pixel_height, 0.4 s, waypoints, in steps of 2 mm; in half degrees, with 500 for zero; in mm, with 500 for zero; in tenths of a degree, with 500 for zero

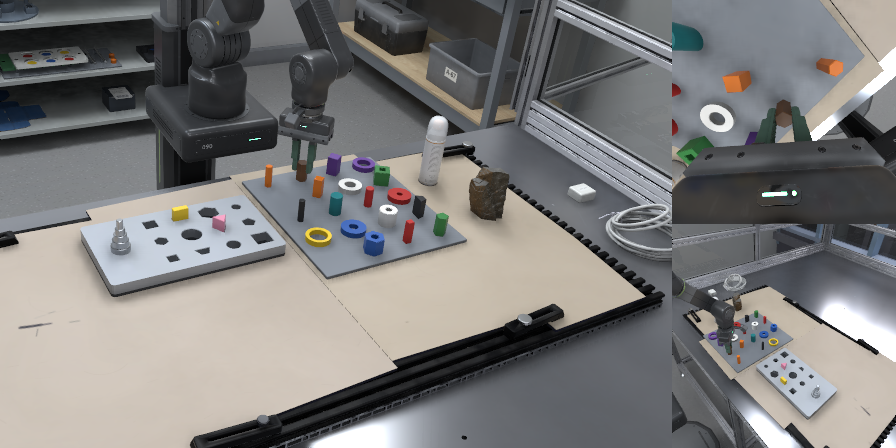R 16 854 1557, 0 100 0, -96 0 27, 21. Base. Camera 1732, 6 54 84, 99 -10 0

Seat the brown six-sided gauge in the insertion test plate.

R301158448500500500479 B500500500
